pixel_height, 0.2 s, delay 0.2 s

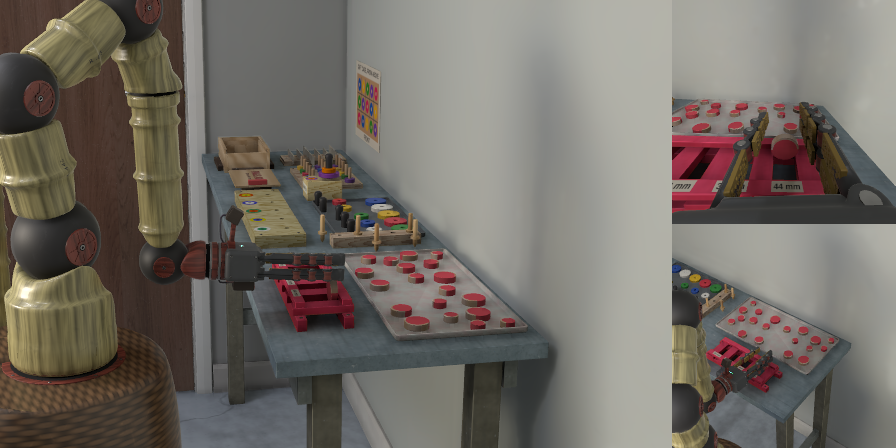R -7 507 1587, 99 6 16, 16 -11 -98, 47. Base. Camera 600, 0 27 96, 100 -1 0

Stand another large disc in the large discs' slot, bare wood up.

R372255101574540543500 B500500500
